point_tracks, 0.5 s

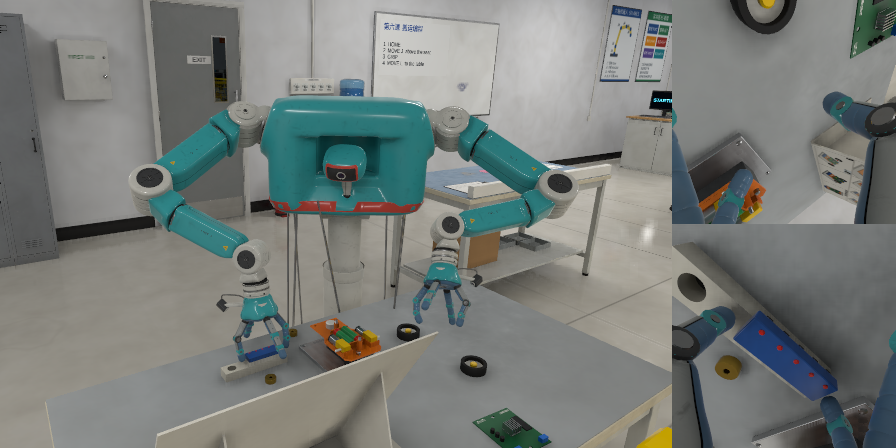R -162 282 1129, 11 99 12, 83 -15 54, 92, tips 0 -53 124, 95 0 109, 0 52 125, -96 0 109. L 231 214 1117, -14 95 -29, 86 -2 -51, 77, tips 0 45 124, 96 0 109, 0 -45 123, -96 0 109. Base. Camera 1498, 2 -95 -30
0: (256.6, 296.4, 1.115)
1: (240.0, 355.3, 1.099)
2: (285.2, 340.9, 1.160)
3: (0.000, -0.053, 0.124)
4: (0.095, 0.000, 0.109)
5: (0.000, 0.052, 0.125)
6: (-0.096, 0.000, 0.109)
10: (442.6, 266.6, 1.152)
11: (459.7, 320.4, 1.092)
12: (417.8, 317.3, 1.141)
13: (0.000, 0.045, 0.124)
14: (0.096, 0.000, 0.109)
15: (0.000, -0.045, 0.123)
16: (-0.096, 0.000, 0.109)
base: (0.000, 0.000, 0.000)

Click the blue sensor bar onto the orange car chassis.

0: (256.6, 297.8, 1.117)
1: (240.6, 356.5, 1.101)
2: (284.7, 342.5, 1.160)
3: (0.000, -0.049, 0.123)
4: (0.097, 0.000, 0.108)
5: (0.000, 0.052, 0.123)
6: (-0.097, 0.000, 0.108)
10: (442.6, 266.6, 1.152)
11: (459.9, 320.4, 1.092)
12: (417.7, 317.3, 1.141)
14: (0.096, 0.000, 0.108)
